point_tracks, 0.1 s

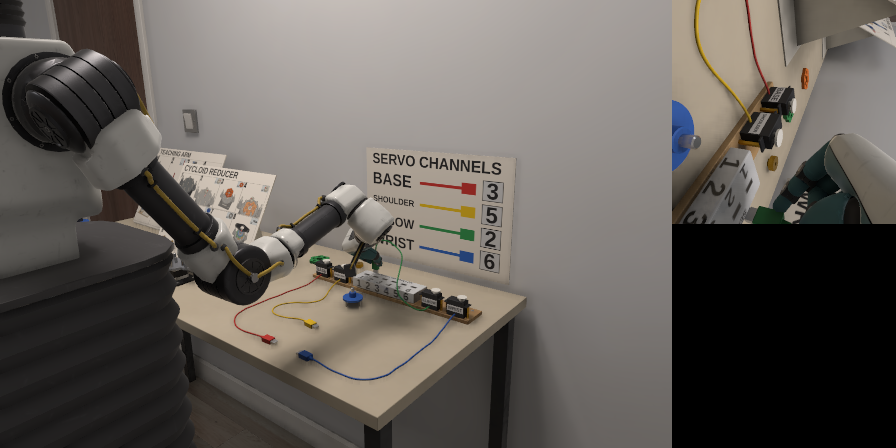R 88 87 1220, 52 48 70, -74 -16 65, 4, tips 16 33 124, 16 59 125, 7 45 63, -10 43 56, -22 42 51. Base. Camera 492, -4 -96 -27
0: (346.7, 236.2, 1.136)
1: (376.3, 260.7, 1.213)
2: (368.2, 258.6, 1.228)
3: (0.016, 0.033, 0.124)
4: (0.016, 0.059, 0.125)
5: (0.007, 0.045, 0.063)
6: (-0.010, 0.043, 0.056)
7: (-0.022, 0.042, 0.051)
base: (0.000, 0.000, 0.000)

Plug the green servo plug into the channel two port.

0: (346.6, 236.3, 1.135)
1: (375.5, 260.7, 1.213)
2: (368.8, 259.0, 1.226)
3: (0.017, 0.041, 0.122)
4: (0.017, 0.051, 0.123)
5: (0.006, 0.045, 0.063)
6: (-0.011, 0.043, 0.057)
7: (-0.021, 0.042, 0.052)
